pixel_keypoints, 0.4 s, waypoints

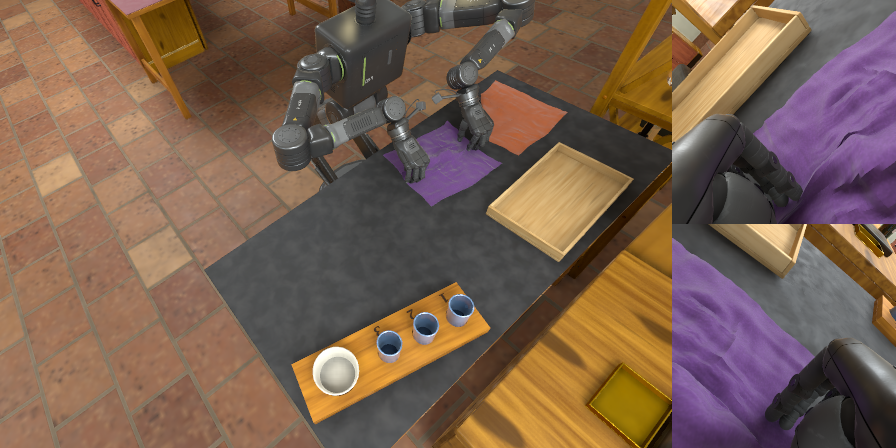R 251 -149 1151, 14 61 78, 55 60 -57, 33, tips 15 0 125, 21 48 125, 4 49 125, -12 47 122, -27 49 110. L 435 -248 1199, 13 62 78, -43 -67 60, 38, tips 15 7 124, 20 -45 124, 4 -48 125, -12 -47 122, -27 -49 109. Base. Camera 892, -10 -57 -81

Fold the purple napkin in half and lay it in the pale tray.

R580383505576424497581431511t501522500i499490496m500496497r500500500l500500500 L638338504630381495634388511t501473502i499509496m500503497r500500500l500500500 B500500500
